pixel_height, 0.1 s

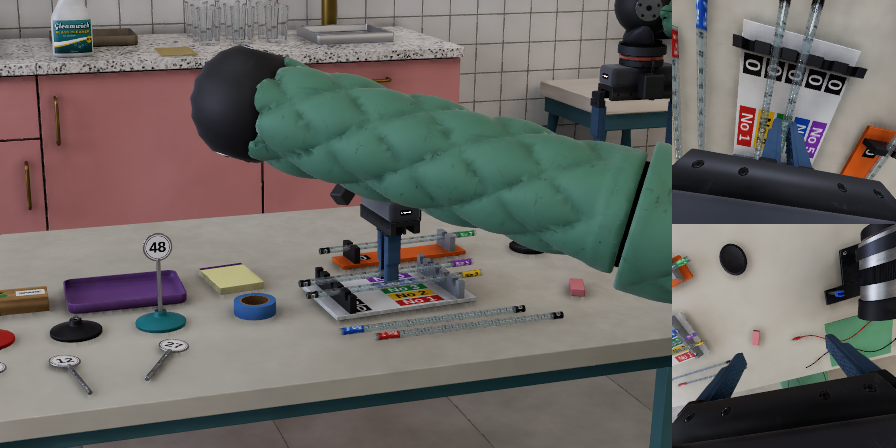R 452 364 1655, 0 100 0, 97 0 23, 110. L 79 537 1565, 0 100 0, -37 0 93, 8. Camera 574, 0 28 96, 100 0 0

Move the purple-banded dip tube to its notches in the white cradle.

R634144211500500500500 L386260053500500500492
